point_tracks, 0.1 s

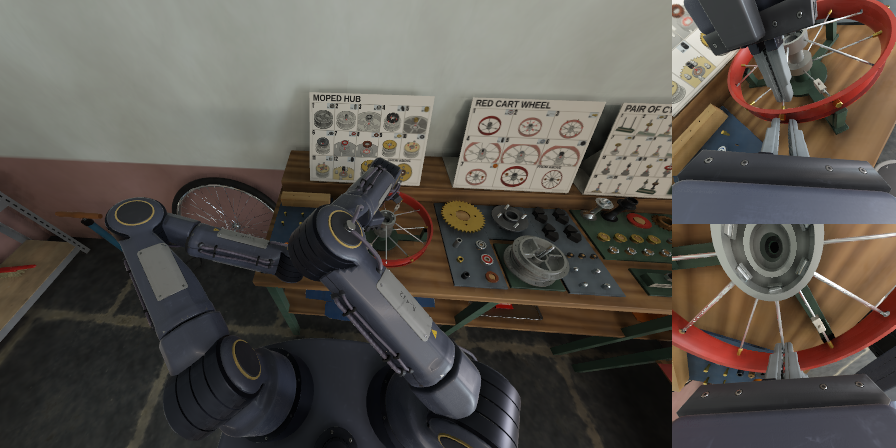R 60 30 737, -27 69 68, 43 71 -55, 2. L 13 59 727, 51 -14 85, 48 86 -15, 12. Base. Head 5 52. Camera 679, 0 -62 -79
0: (367.7, 204.1, 0.656)
1: (352.3, 229.9, 0.743)
2: (355.6, 235.0, 0.731)
10: (317.0, 251.4, 0.625)
11: (341.8, 246.6, 0.724)
12: (336.8, 237.6, 0.729)
base: (0.000, 0.000, 0.000)
head: (0.087, 0.906)

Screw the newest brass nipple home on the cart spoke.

0: (367.5, 204.4, 0.656)
1: (352.1, 230.6, 0.742)
2: (355.1, 235.2, 0.731)
10: (317.8, 250.3, 0.628)
11: (342.2, 245.8, 0.728)
12: (337.1, 236.6, 0.733)
